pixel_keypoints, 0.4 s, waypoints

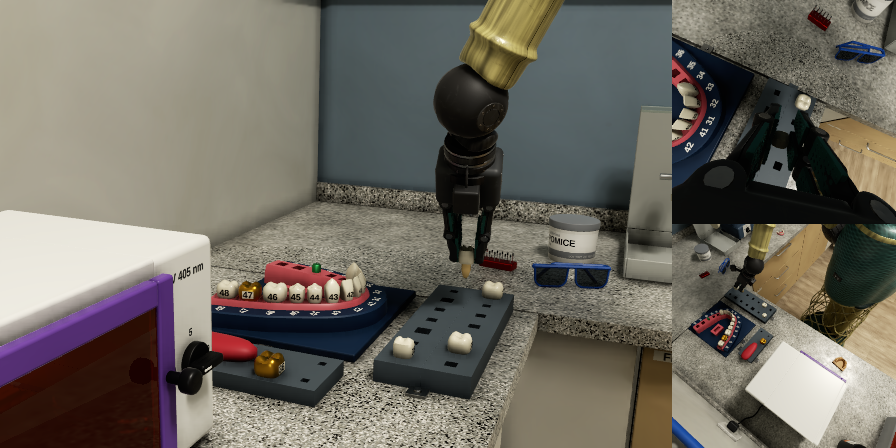R 183 24 1024, 11 73 67, 97 7 -23, 20. Base. Camera 380, 2 -97 -23

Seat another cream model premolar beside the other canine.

R582403545558500535571500549 B500500500
